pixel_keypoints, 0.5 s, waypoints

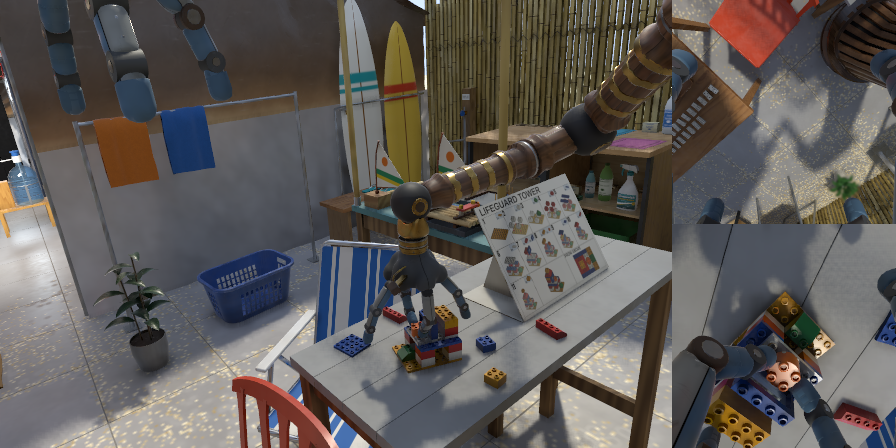R 180 222 1008, 11 94 32, -25 -29 92, 29, tips 0 -24 178, 115 0 177, -1 25 179, -116 0 177. L -199 -105 382, 10 94 33, 77 -28 57, 195, tips 0 110 179, 110 0 179, 0 -110 179, -110 0 179. Base. Camera 642, -10 -94 -33

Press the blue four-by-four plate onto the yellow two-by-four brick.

R577558490586642487574623494t500496500i515500493m500503499r486500493 L219103500380290500118341500 B500500500
